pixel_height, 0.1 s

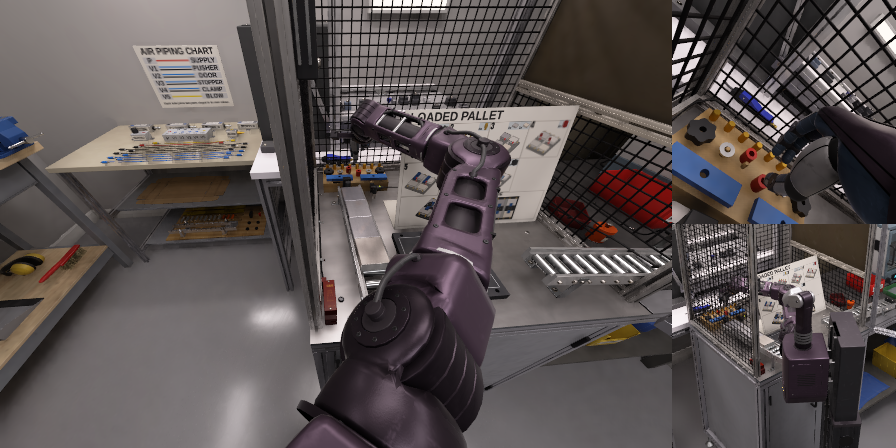R 61 335 673, 0 99 17, -1 -17 99, 18, tips 13 24 104, 20 54 105, 5 54 105, -8 34 55, -18 33 50. Base. Head -60 43. Camera 449, 0 68 73, 100 0 0

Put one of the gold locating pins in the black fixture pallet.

R360153114505517499502t500499500i500501500m500501500r500501500l500500500 B500500500
